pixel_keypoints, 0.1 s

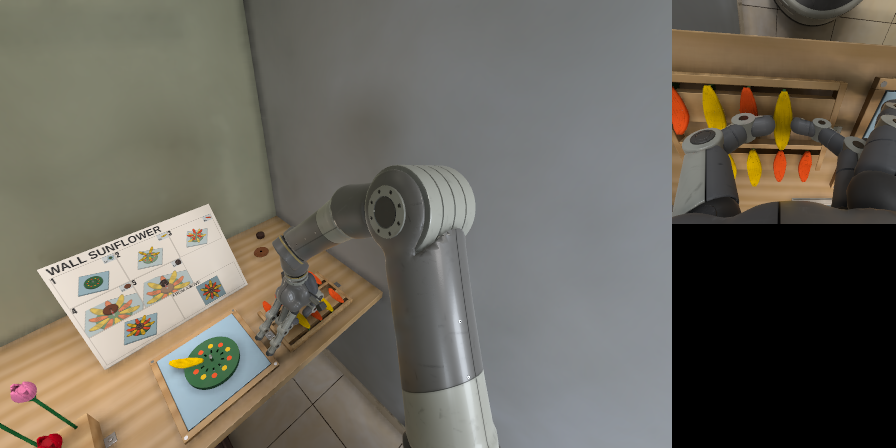R -106 282 832, -2 81 58, -71 40 -58, 18, tips 0 -23 158, 30 123 158, 0 18 159, -30 120 161. Base. Camera 751, 0 -80 -60

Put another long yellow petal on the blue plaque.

R459590477465630473460636486t500511493i500492506m500482490r500494505 B500500500
